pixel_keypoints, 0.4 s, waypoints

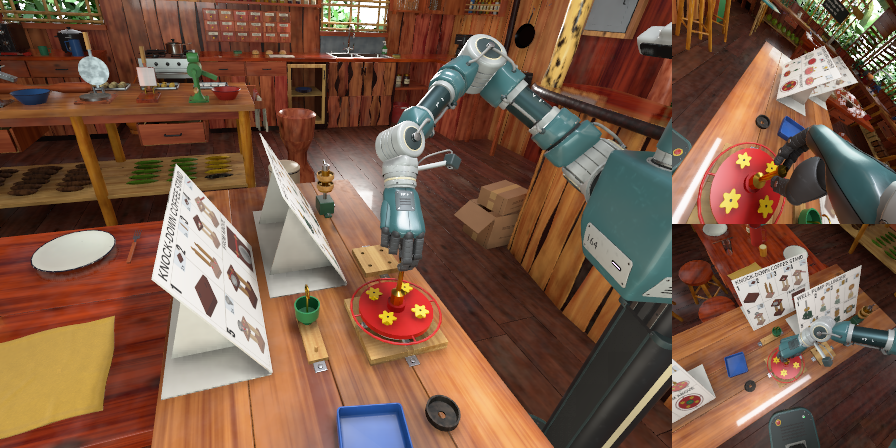R 132 69 682, -4 85 52, 3 52 -85, 14, tips 16 31 125, 24 59 125, 6 60 126, -10 43 56, -22 42 51. Base. Camera 593, 4 -85 -52

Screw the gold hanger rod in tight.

R576470500564542507570563493t499494499i500507500m500507499r500498506l500499504 B500500500
